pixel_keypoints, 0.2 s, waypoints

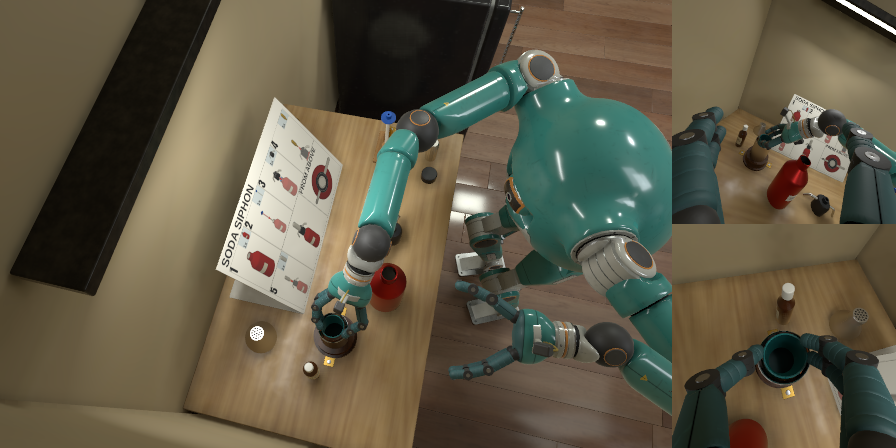R -5 220 1061, -31 78 54, -90 -43 10, 42, tips 0 -31 145, 12 26 146, -12 32 147. L 213 180 839, -99 -7 16, 7 -100 0, 126, tips 0 75 145, 12 -74 147, -12 -74 147. Base. Camera 2028, -5 -38 -92

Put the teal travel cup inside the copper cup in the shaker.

R515591500510661500483640500t500498500i500503500m500502500 L696667500
